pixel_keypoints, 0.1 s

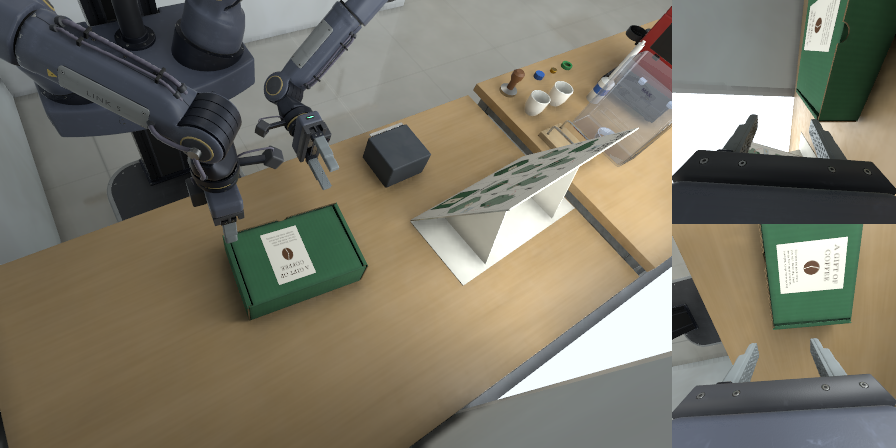R -196 -11 721, -14 50 85, 40 82 -42, 70. L -16 -102 853, 45 86 -26, -20 38 90, 69. Base. Camera 817, 15 -50 -85

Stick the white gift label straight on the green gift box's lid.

R374425492375457493389519494 L467356500 B500500500
